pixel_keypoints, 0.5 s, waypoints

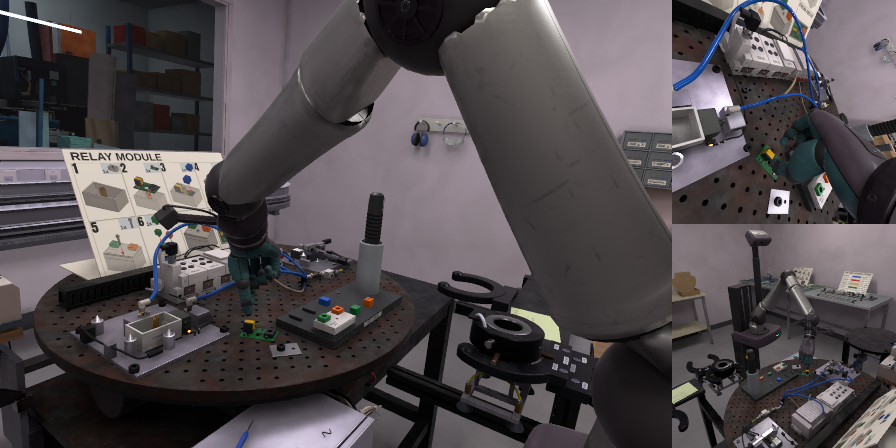R -145 131 678, 4 98 22, -8 -21 97, 13, tips 16 27 124, 15 67 126, 6 44 74, -10 40 66, -21 39 59. Base. Camera 1237, 9 -97 -21

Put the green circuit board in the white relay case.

R403511499409621496416607503t500500500i500501500m500500500r500500500l500500500
